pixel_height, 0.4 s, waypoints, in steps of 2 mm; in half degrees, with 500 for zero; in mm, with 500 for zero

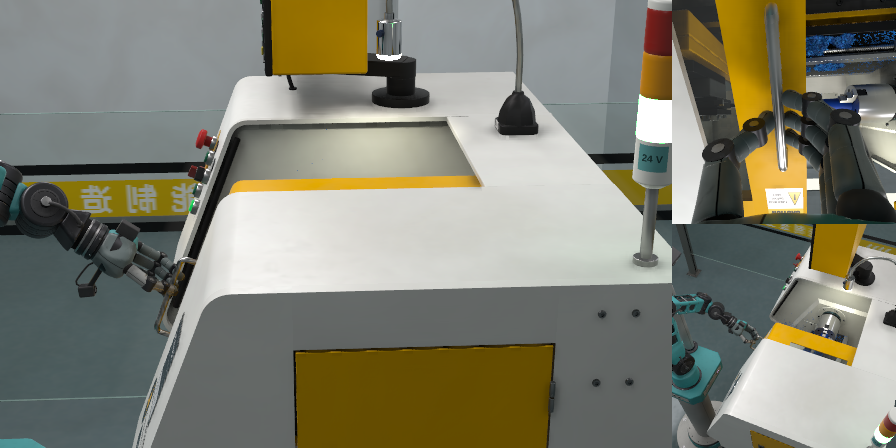R -263 699 1603, 83 56 2, -3 1 100, 3, tips 0 -13 122, 19 5 122, 0 5 122, -19 3 122. Camera 1871, 0 35 94, 100 1 0

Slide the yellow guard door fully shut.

R174259586501499500497t500521489i500496498m500492497r500495498
